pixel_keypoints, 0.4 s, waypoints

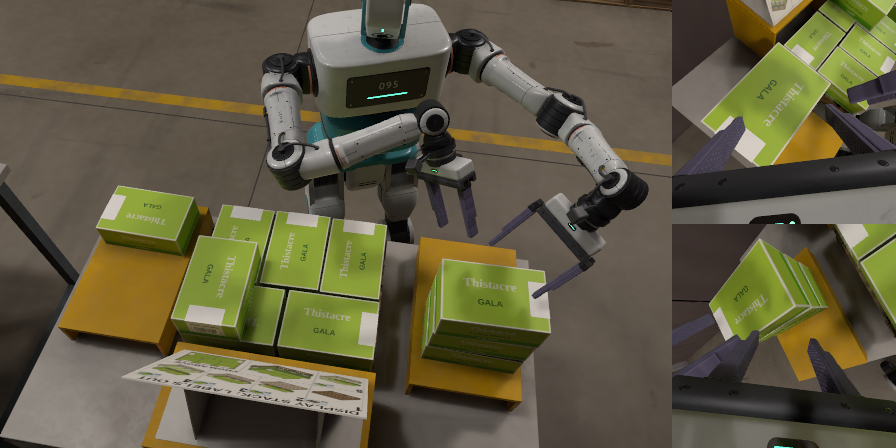R 268 3 1158, 30 83 47, -56 -25 79, 77. L 380 89 1099, -53 59 61, -58 -78 24, 126. Base. Camera 2068, 1 -57 -82

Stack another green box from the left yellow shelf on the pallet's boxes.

R607430500635508500602492500 L723511498655520499701602498 B510500512
